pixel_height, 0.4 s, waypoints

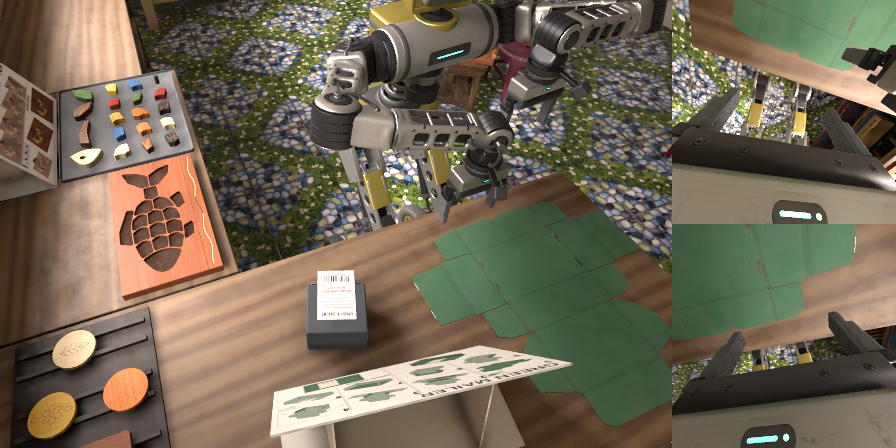R 288 730 656, 0 100 0, -93 0 -38, 110. L 404 612 791, 0 100 0, -89 0 -46, 110. Base. Camera 867, 0 77 64, 100 0 0

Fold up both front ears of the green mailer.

R466208135500500500460 L520127251500500500460 B500500500
